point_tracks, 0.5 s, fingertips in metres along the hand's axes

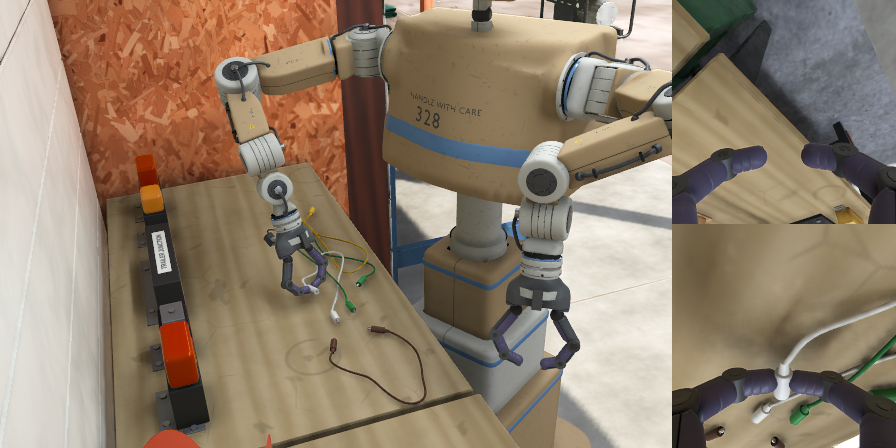R -50 142 1452, 32 92 24, 68 -40 61, 6, tips 0 -12 129, 0 11 130. L 298 219 1057, -4 98 20, 95 10 -30, 24, tips 0 21 130, 0 -20 131. Base. Camera 1631, -6 -88 -48
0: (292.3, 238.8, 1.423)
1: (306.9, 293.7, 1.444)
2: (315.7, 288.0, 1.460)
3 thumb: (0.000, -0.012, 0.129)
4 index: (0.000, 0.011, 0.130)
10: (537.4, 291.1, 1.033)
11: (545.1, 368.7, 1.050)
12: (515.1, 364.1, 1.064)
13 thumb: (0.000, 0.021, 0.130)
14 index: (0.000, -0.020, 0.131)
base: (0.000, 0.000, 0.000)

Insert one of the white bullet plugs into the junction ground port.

0: (282.0, 226.1, 1.413)
1: (291.7, 281.6, 1.440)
2: (300.4, 278.4, 1.447)
3 thumb: (0.000, -0.006, 0.126)
4 index: (0.000, 0.000, 0.124)
10: (537.2, 291.0, 1.033)
11: (545.0, 368.6, 1.050)
12: (515.1, 364.0, 1.064)
14 index: (0.000, -0.021, 0.131)
